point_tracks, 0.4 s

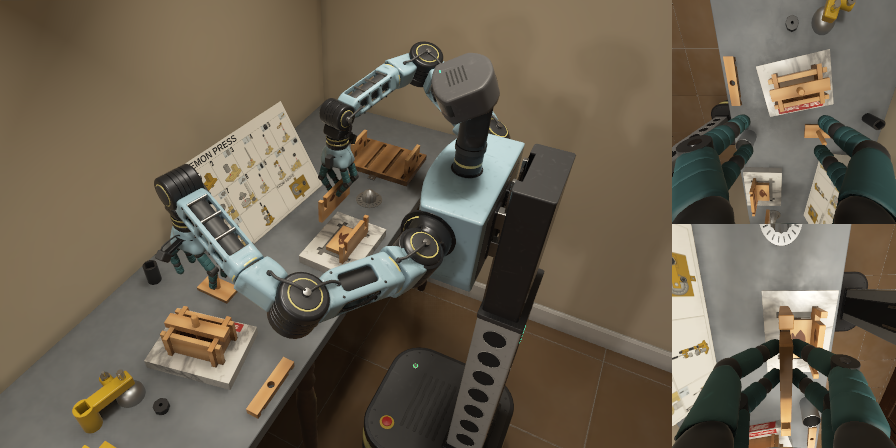R 5 -100 1496, 1 78 63, 87 31 -39, 5, tips 19 -9 130, 19 12 130, -19 12 131, -19 -9 131. L -279 96 1140, 2 74 67, -87 -32 37, 70, tips 19 43 131, 19 -43 131, -19 -43 131, -19 43 131. Base. Camera 1113, -1 -74 -67
0: (336.6, 148.4, 1.421)
1: (333.0, 185.0, 1.501)
2: (341.0, 187.6, 1.492)
3: (0.019, -0.009, 0.130)
4: (0.019, 0.012, 0.130)
5: (-0.019, 0.012, 0.131)
6: (-0.019, -0.009, 0.131)
10: (189.3, 226.9, 1.059)
11: (184.1, 261.9, 1.157)
12: (217.7, 277.0, 1.123)
13: (0.019, 0.043, 0.131)
14: (0.019, -0.043, 0.131)
15: (-0.019, -0.043, 0.131)
16: (-0.019, 0.043, 0.131)
base: (0.000, 0.000, 0.000)

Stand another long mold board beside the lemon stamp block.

0: (335.1, 172.7, 1.453)
1: (332.1, 207.8, 1.532)
2: (338.4, 209.9, 1.524)
3: (0.019, 0.012, 0.118)
4: (0.019, -0.019, 0.110)
5: (-0.019, -0.021, 0.110)
6: (-0.019, 0.024, 0.109)
10: (189.4, 226.6, 1.060)
11: (184.3, 261.7, 1.157)
12: (217.7, 276.6, 1.124)
